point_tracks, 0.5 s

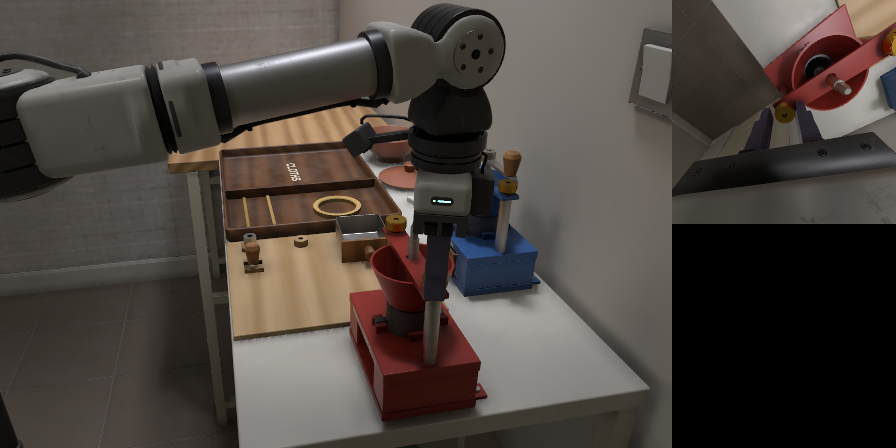R 100 53 589, 0 90 43, 19 -42 88, 33. Camera 1328, -1 -90 -44
0: (444.0, 162.8, 0.538)
1: (433.7, 289.9, 0.566)
2: (435.8, 263.1, 0.613)

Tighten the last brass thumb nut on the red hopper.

0: (444.0, 162.8, 0.538)
1: (434.4, 281.2, 0.580)
2: (435.2, 271.0, 0.598)
